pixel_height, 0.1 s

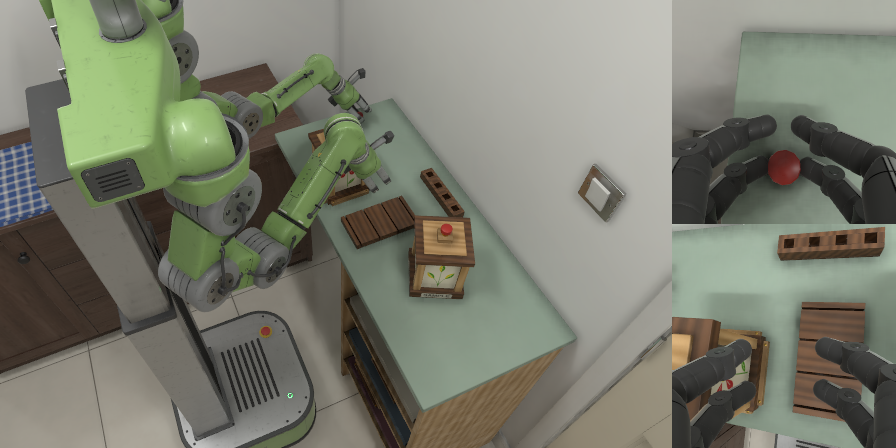R 85 1008 926, 29 87 40, 50 22 -84, 47, tips 18 -31 147, 18 31 146, -18 31 146, -18 -31 146. L 77 1156 1325, 52 82 23, 41 0 -91, 10, tips 18 12 145, 18 -14 144, -18 -18 146, -18 19 146. Base. Camera 1188, -1 80 60, 100 1 0

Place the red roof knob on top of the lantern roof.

R371171181500500500501m500500500r500500500 L362107046500501500506t500505502i500496502m500502500r500497501 B500500500
